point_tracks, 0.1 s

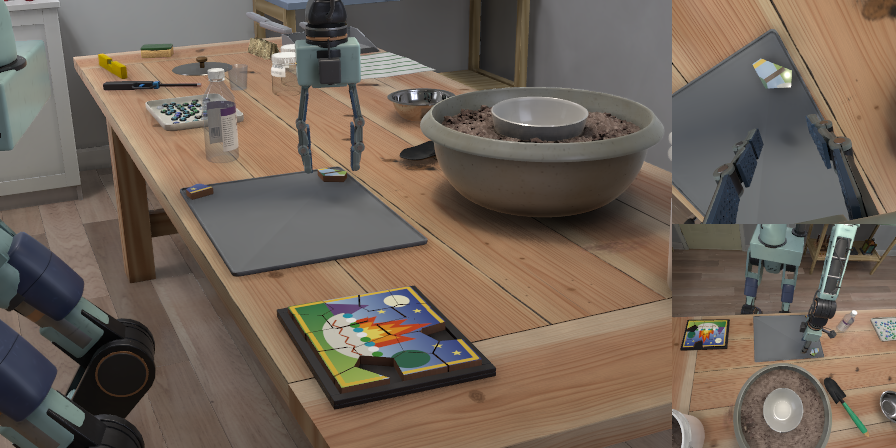R -7 -105 1491, 4 93 36, 100 -6 6, 61. Base. Camera 510, -3 -93 -37
0: (327.5, 81.2, 1.448)
1: (304.7, 157.8, 1.488)
2: (355.9, 154.9, 1.493)
base: (0.000, 0.000, 0.000)

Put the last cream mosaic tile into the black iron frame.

0: (328.6, 78.9, 1.493)
1: (307.2, 154.3, 1.530)
2: (355.8, 149.2, 1.545)
